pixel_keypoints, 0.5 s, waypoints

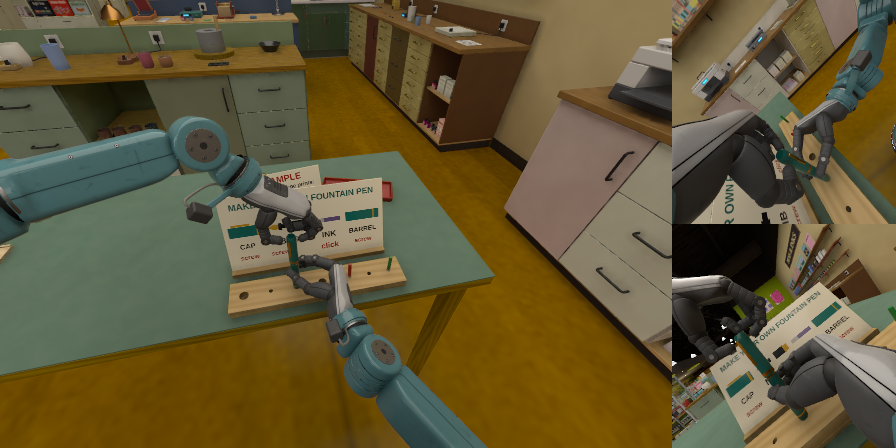R -79 90 548, -90 -22 38, 42 -69 59, 10, tips 17 36 125, 22 62 127, 5 60 129. L -81 34 505, -3 73 68, -98 11 -15, 14, tips 17 -26 106, 17 -67 108, 7 -44 72. Base. Head -6 43. Camera 521, 0 -73 -68

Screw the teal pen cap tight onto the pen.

R515594500457572506462561495t499514495i500494498m500492497 L447446500447538478460517519t500500500i500500500m500500501
